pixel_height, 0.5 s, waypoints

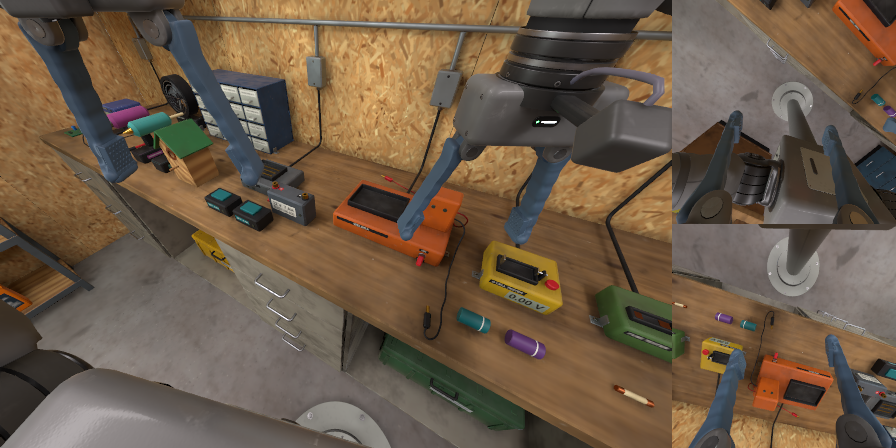R 158 203 198, 0 100 0, -100 0 4, 124. L -155 121 204, 0 100 0, 100 0 -4, 124. Camera 530, 0 70 71, 100 0 0

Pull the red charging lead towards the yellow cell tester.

R458209320504524503460
